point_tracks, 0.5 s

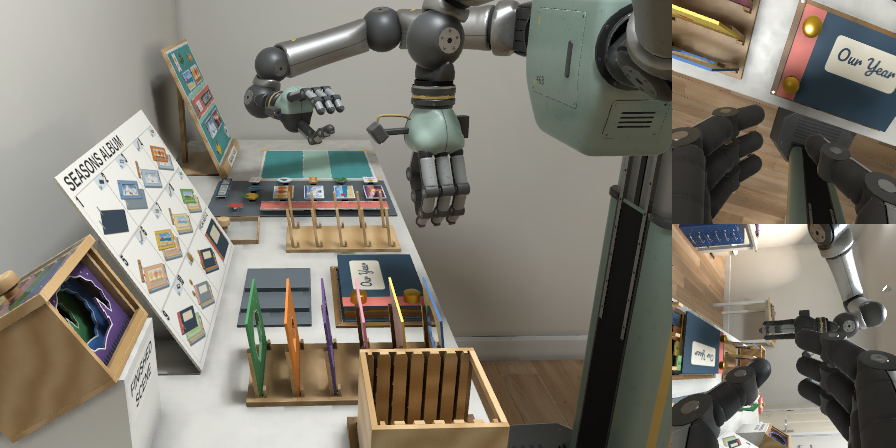R -16 -201 1227, 62 29 -73, 2 -94 -35, 20, tips 0 -20 145, 23 18 146, 0 18 147, -23 18 147. L 133 -21 923, 1 95 30, -29 -28 91, 33, tips 0 26 145, 23 -24 146, 0 -24 147, -23 -25 146. Base. Camera 471, 1 -94 -35
0: (290.6, 107.7, 1.314)
1: (326.5, 127.8, 1.233)
2: (326.9, 107.1, 1.220)
3: (0.000, -0.020, 0.145)
4: (0.023, 0.018, 0.146)
5: (0.000, 0.018, 0.147)
6: (-0.023, 0.018, 0.147)
10: (431.2, 124.4, 0.888)
11: (420.4, 203.5, 0.947)
12: (436.2, 213.2, 0.899)
13: (0.000, 0.026, 0.145)
14: (0.023, -0.024, 0.146)
15: (0.000, -0.024, 0.147)
16: (-0.023, -0.025, 0.146)
base: (0.000, 0.000, 0.000)

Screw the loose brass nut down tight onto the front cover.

done
